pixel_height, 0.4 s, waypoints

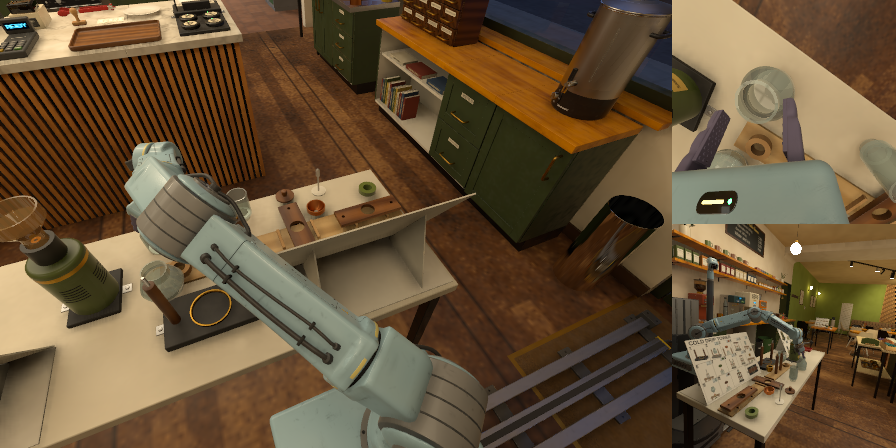R -454 590 588, -43 89 18, 39 1 92, 65. Base. Camera 695, 0 74 67, 100 0 0

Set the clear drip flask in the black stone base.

R157214085500500500500
